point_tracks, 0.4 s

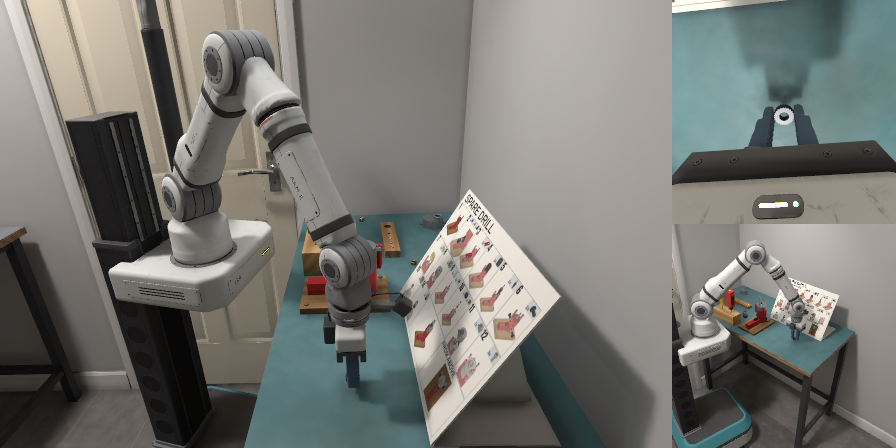R 31 263 721, 6 92 39, -3 39 -92, 24. Camera 564, -5 -92 -39
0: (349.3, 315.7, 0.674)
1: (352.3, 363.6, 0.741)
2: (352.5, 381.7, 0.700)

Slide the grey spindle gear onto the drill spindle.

0: (349.5, 252.7, 0.723)
1: (352.2, 304.0, 0.787)
2: (352.4, 315.2, 0.754)
